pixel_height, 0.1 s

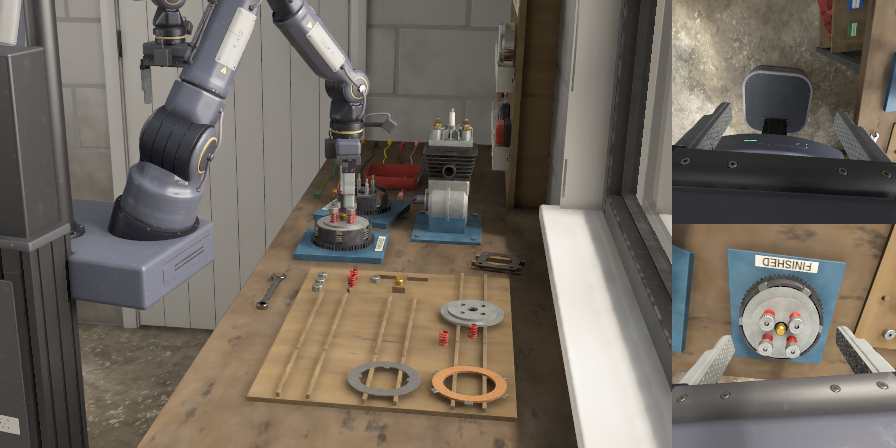R 24 545 1860, 1 100 0, 5 0 -100, 110. L -347 377 1996, 0 100 0, 94 0 -33, 110. Base. Camera 668, 0 31 95, 100 0 0

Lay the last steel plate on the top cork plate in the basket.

R349202119500503500500 L172099291500500500500 B500500500
